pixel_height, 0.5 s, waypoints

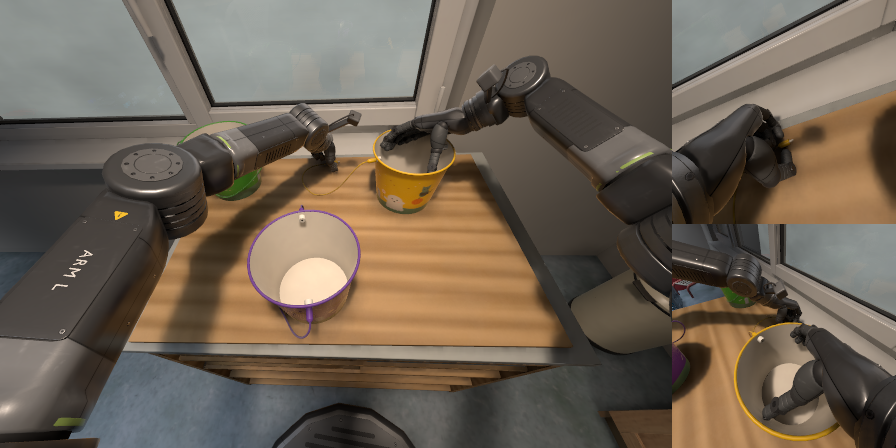R 142 341 434, -46 82 -35, -61 0 79, 96, tips 14 -13 121, 20 122 113, 4 120 115, -12 122 111, -28 116 93. L -25 457 588, 24 97 3, 12 0 -99, 10, tips 18 -29 106, 18 -65 107, 6 -43 74, -10 -41 66, -22 -39 60. Base. Head 9 34. Camera 461, -3 78 62, 100 4 0

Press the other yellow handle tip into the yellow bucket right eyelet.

R406163118500501500460t503542503i500466513m500477509r499485511l500489508 L334164004500500500492t500495500i501507500m500500500r500500500l500500500 B500500500
